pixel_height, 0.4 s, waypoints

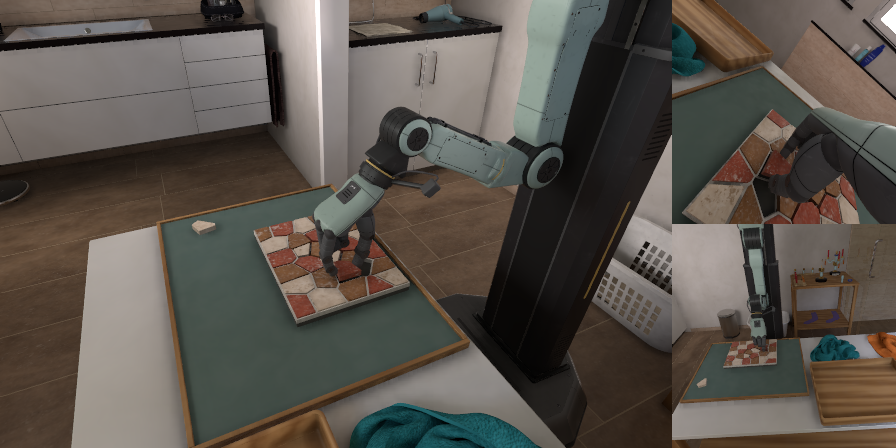R 12 501 591, -1 100 0, -89 -1 -45, 18, tips 20 29 149, 20 80 150, 8 54 77, -13 51 68. Base. Camera 554, 0 57 82, 100 1 0

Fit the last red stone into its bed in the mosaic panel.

R343263053500500500503t500498500i500502500m500500500r500500500 B500500500
